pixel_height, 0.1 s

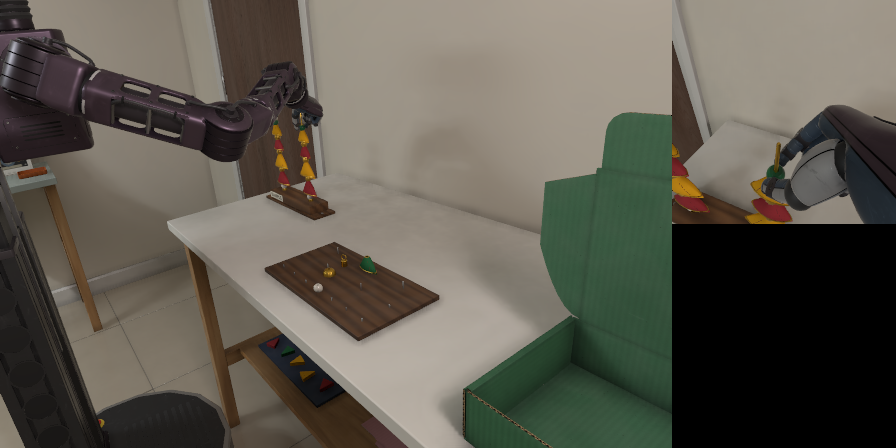R -108 216 1235, -31 82 48, 82 -2 57, 6, tips 14 26 105, 13 51 105, 6 37 55, -8 35 49, -18 35 44. Base. Camera 458, -3 38 93, 100 9 0

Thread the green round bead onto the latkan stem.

R302125242500500500505t500496500i499504500m500500500r500500500l500500500 B500500500
